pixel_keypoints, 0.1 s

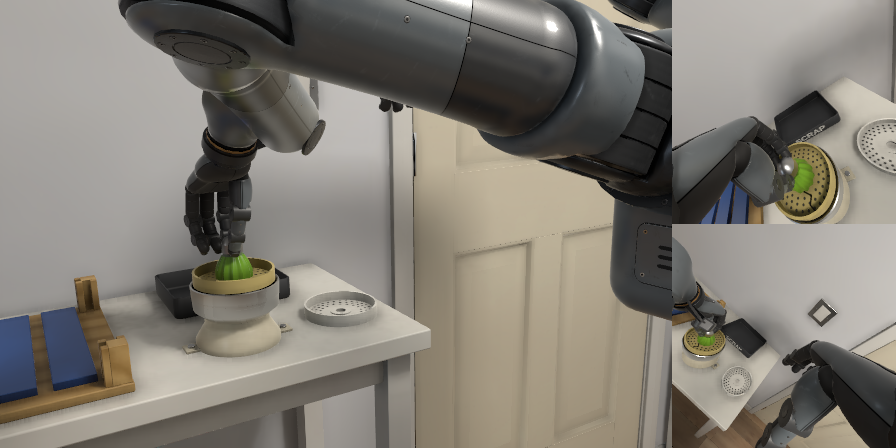R 110 -158 814, 4 97 22, -57 -16 81, 96, tips 17 -13 122, 29 106 123, 6 107 125, -18 107 121. L -140 26 834, 6 97 22, 58 15 -80, 17, tips 14 -32 122, 25 -67 124, 6 -64 123, -14 -64 121. Base. Camera 344, -4 -97 -22

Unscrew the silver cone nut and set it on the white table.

R584171502615317501555316501 L389392502403527514389525491t511465482i498525490m500508497r500500500 B500500500
